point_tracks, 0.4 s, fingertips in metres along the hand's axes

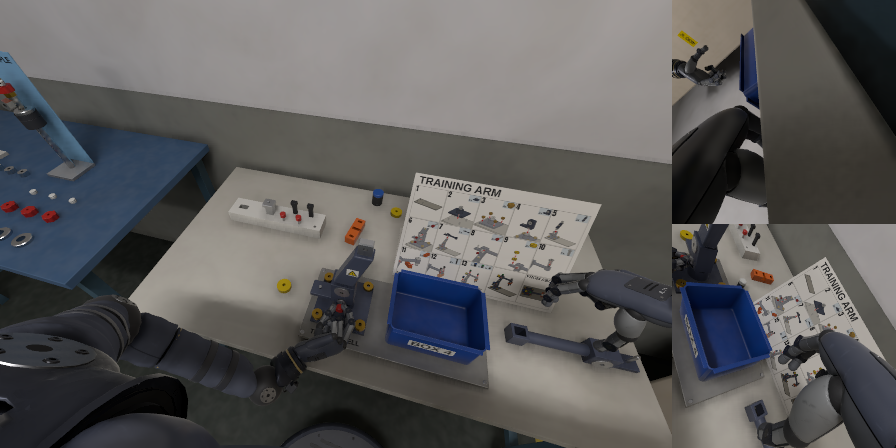R 390 157 460, 0 66 75, -43 -68 60, 70, tips 15 4 124, 24 89 126, 7 89 125, -10 40 66, -22 39 59. L 7 208 684, 27 -74 61, -95 -9 31, 11, tips 15 -34 125, 23 -61 125, 6 -59 125, -10 -43 56, -22 -41 51. Base. Head 19 48. Camera 720, 0 -66 -75
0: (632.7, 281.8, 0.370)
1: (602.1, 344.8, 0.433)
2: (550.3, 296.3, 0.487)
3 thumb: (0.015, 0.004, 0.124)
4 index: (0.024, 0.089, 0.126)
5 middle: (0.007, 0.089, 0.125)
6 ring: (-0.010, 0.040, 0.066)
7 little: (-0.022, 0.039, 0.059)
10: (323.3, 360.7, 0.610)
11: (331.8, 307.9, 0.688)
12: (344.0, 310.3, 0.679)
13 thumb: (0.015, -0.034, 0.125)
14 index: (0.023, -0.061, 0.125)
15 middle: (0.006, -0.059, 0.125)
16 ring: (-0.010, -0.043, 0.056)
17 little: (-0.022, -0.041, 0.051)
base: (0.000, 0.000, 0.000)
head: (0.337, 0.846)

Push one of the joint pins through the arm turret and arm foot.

6 ring: (-0.010, 0.041, 0.066)
7 little: (-0.021, 0.039, 0.059)
10: (324.6, 356.0, 0.616)
11: (334.9, 304.6, 0.693)
12: (342.8, 306.0, 0.687)
13 thumb: (0.016, -0.046, 0.120)
14 index: (0.022, -0.055, 0.123)
15 middle: (0.006, -0.052, 0.123)
17 little: (-0.021, -0.041, 0.051)
head: (0.336, 0.845)
